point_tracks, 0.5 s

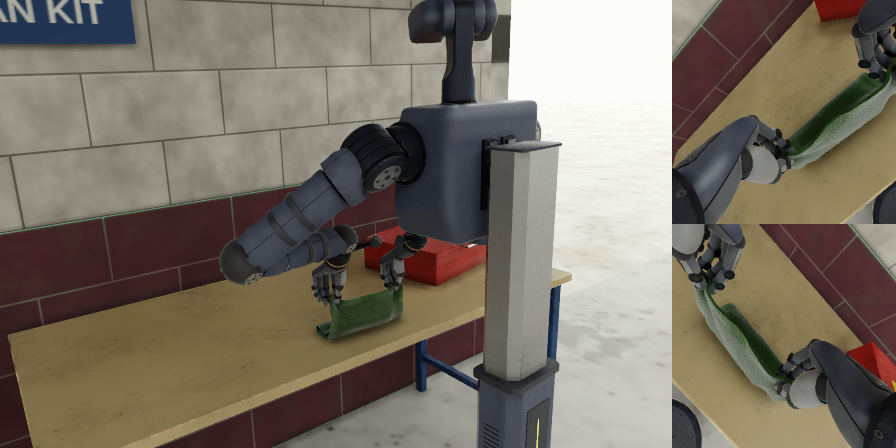R 167 182 1563, 8 97 23, -76 -9 65, 0, tips 16 43 123, 22 56 125, 3 51 126, -13 48 121, -28 50 110. L -1 207 1464, 6 98 21, 40 17 -90, 0, tips 17 -45 123, 24 -56 126, 4 -53 124, -12 -50 122, -28 -51 109. Base. Camera 697, -4 -97 -25
0: (390.9, 246.2, 1.535)
1: (395.9, 286.7, 1.556)
2: (390.2, 285.6, 1.569)
3: (0.016, 0.043, 0.123)
4: (0.022, 0.056, 0.125)
5: (0.003, 0.051, 0.126)
6: (-0.013, 0.048, 0.121)
7: (-0.028, 0.050, 0.110)
10: (332.0, 256.9, 1.439)
11: (336.1, 300.7, 1.455)
12: (333.1, 298.5, 1.473)
13: (0.017, -0.045, 0.123)
14: (0.024, -0.056, 0.126)
15: (0.004, -0.053, 0.124)
16: (-0.012, -0.050, 0.122)
17: (-0.028, -0.051, 0.109)
base: (0.000, 0.000, 0.000)

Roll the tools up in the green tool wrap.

0: (382.5, 244.3, 1.559)
1: (391.4, 284.4, 1.571)
2: (385.8, 284.0, 1.584)
3: (0.019, 0.070, 0.109)
4: (0.020, 0.041, 0.119)
5: (0.005, 0.041, 0.120)
7: (-0.027, 0.050, 0.110)
10: (325.6, 254.1, 1.467)
11: (331.6, 297.9, 1.471)
12: (328.7, 296.5, 1.490)
13: (0.019, -0.069, 0.110)
14: (0.020, -0.039, 0.118)
15: (0.005, -0.048, 0.122)
16: (-0.012, -0.051, 0.122)
